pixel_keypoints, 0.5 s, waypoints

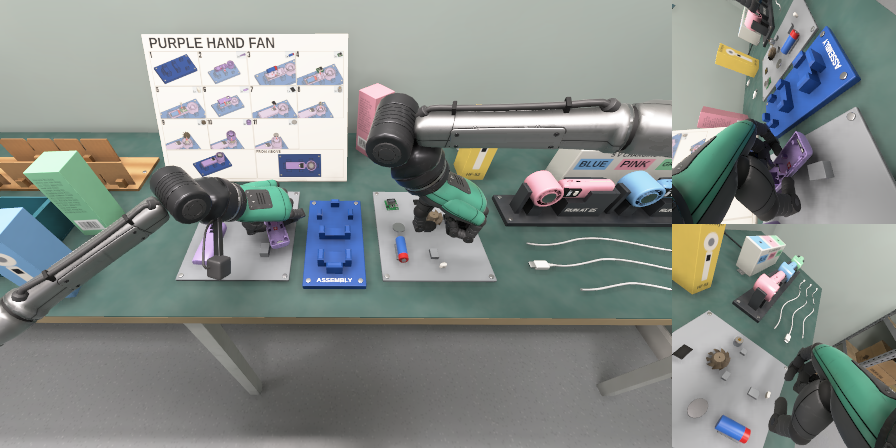R 173 12 480, 3 66 75, 100 -2 -2, 13, tips 17 27 107, 17 67 108, 6 43 74, -10 40 66, -22 39 59. L -119 3 581, -12 29 95, -94 28 -20, 18, tips 17 -23 107, 17 -68 107, 6 -44 69, -9 -40 62, -21 -39 56. Base. Head 0 39. Camera 451, 0 -66 -75

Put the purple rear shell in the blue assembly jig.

R626423500594510500617509500t500499500i500500500m500500500r500500500l500500500 L432460478432497484444492480t501489497i502512496m500499495r500500496l500499496 B500499500 E499500
